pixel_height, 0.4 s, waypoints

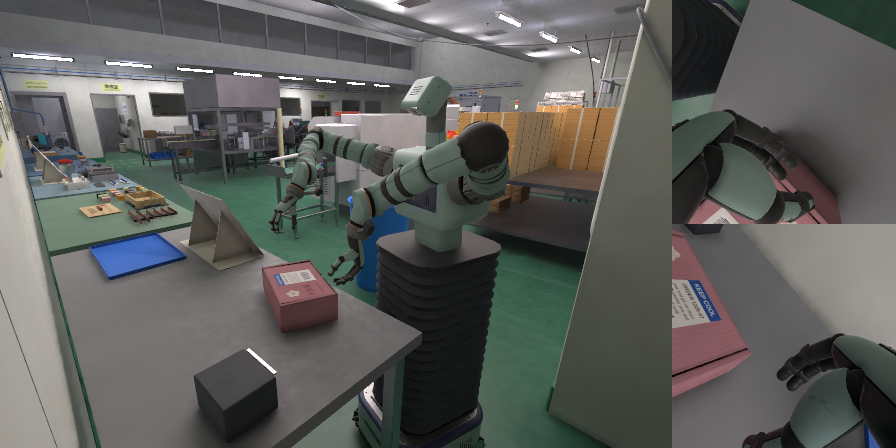R -176 363 1066, -2 100 -2, -73 -2 -68, 54, tips 13 6 104, 18 72 105, 3 73 106. L -4 383 748, -75 58 -32, -48 -81 -34, 22, tips 13 -22 105, 18 -57 106, 3 -57 105. Base. Camera 545, 0 31 95, 100 1 0

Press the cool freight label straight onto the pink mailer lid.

R285227183500500500499t500500500i500500500m500500500 L335275162500500500501t500499500i500500500m500500500 B500500500
